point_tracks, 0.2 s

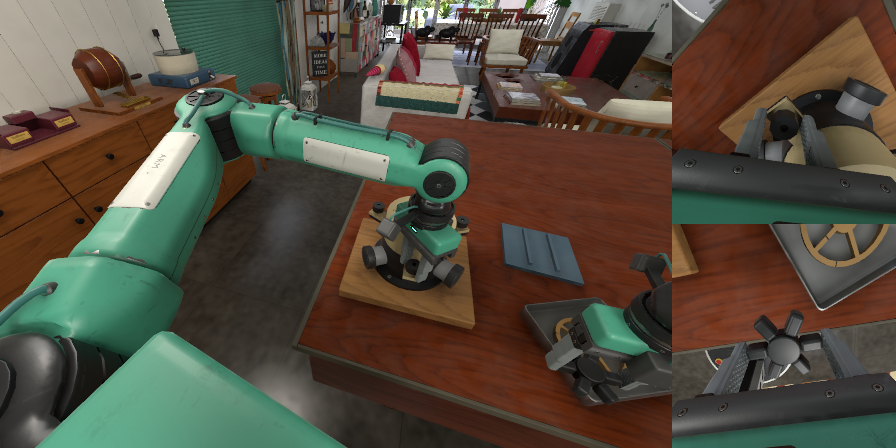R 368 211 382, 0 74 67, 96 20 -21, 79. L 149 81 506, 0 75 66, -41 -60 69, 38. Base. Camera 558, 0 -75 -67
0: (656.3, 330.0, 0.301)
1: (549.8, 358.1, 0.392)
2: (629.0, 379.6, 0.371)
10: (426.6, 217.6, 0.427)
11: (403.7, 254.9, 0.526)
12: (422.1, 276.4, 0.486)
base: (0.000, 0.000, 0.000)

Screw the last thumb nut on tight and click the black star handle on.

0: (656.7, 330.0, 0.301)
1: (553.5, 359.1, 0.391)
2: (625.3, 378.5, 0.372)
10: (426.7, 217.6, 0.426)
11: (399.4, 257.7, 0.520)
12: (426.6, 273.1, 0.491)
